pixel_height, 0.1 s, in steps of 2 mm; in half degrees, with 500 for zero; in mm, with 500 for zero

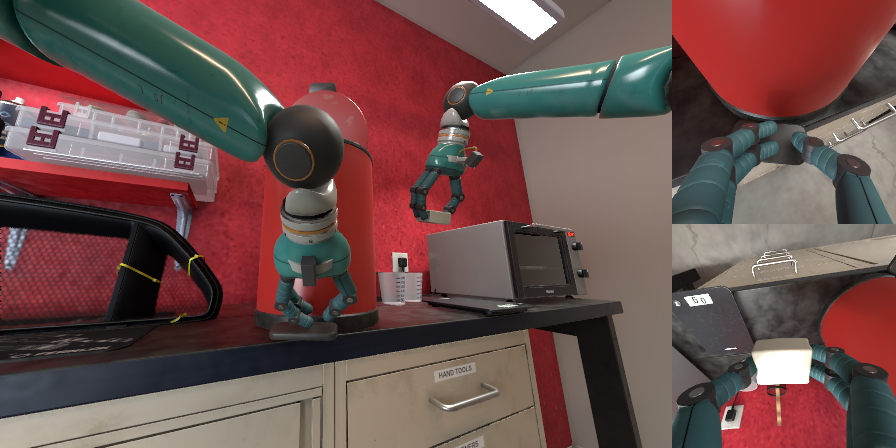R 218 -132 505, -17 91 38, -94 -3 -35, 50, tips 0 -34 146, 12 33 147, -12 33 147. L -27 55 358, 1 71 71, 100 0 -1, 14, tips 0 17 146, 12 -16 147, -12 -13 145. Camera 1013, 0 -21 98, 100 0 0

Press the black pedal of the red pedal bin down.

R433204582503498501497t500502500i500499500m500499500 L317324470497500499505t500500500i500500500m500491506
